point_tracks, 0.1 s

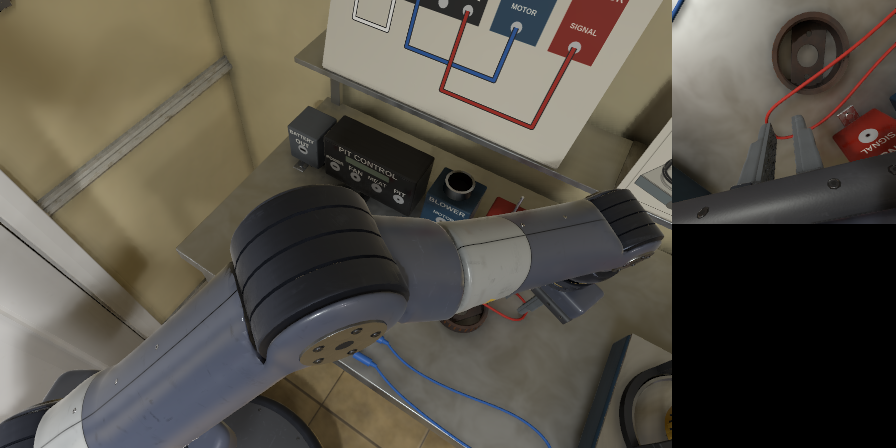R 272 111 639, -5 47 88, -58 -73 36, 18. Base. Camera 671, -1 -54 -84
0: (559.0, 267.2, 0.533)
1: (527.7, 308.1, 0.633)
2: (508.8, 287.5, 0.646)
base: (0.000, 0.000, 0.000)

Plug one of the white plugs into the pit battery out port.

0: (530.3, 263.3, 0.517)
1: (495.8, 297.8, 0.623)
2: (482.7, 273.8, 0.634)
